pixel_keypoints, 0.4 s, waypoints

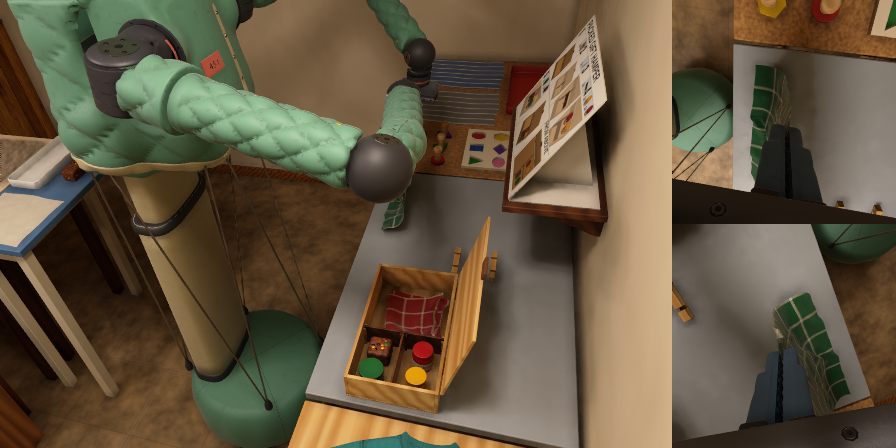R 179 -161 1510, 5 75 66, -88 -28 38, 2. L 249 -324 1689, 6 75 66, 92 22 -33, 2. Base. Camera 1129, -10 -75 -65

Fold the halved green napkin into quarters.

R590383511592439510582435511 L603313509605366508595364509 B500500500
